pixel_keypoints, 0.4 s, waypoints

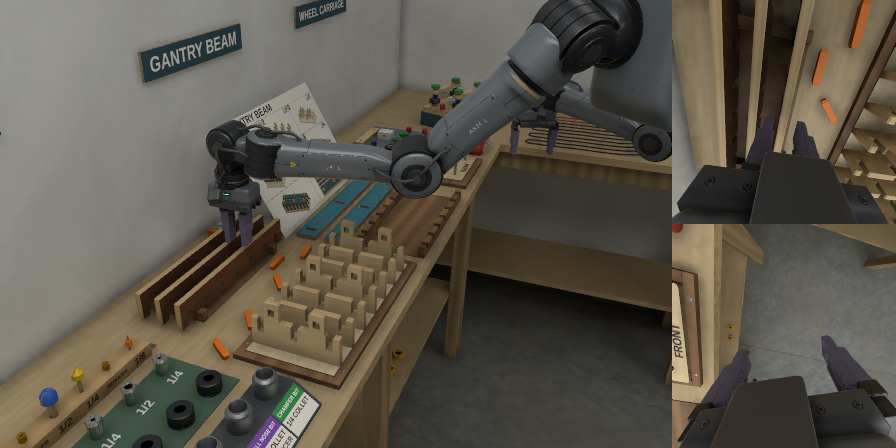R 561 -213 1754, 1 89 46, 100 -1 1, 94. L -202 27 1269, 1 89 46, 91 18 -37, 28. Base. Camera 1551, -1 -89 -46

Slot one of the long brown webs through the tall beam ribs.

R699327500 L399470517 B500500500
